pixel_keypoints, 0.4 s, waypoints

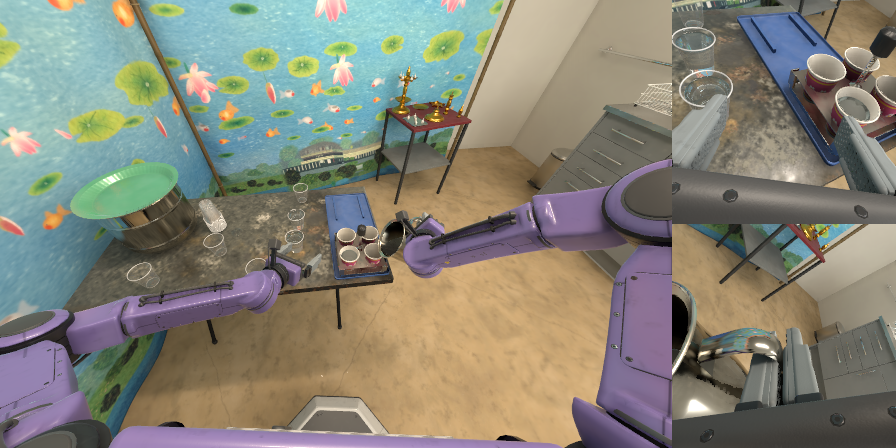R 271 -15 685, 34 -44 83, 51 -66 -56, 8. L -101 91 691, 38 -31 87, 91 31 -29, 94. Base. Head 2 47. Camera 718, 0 -68 -73

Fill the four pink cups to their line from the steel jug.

R580516485582489479585482486 L442571499483552499451533499 B500500500
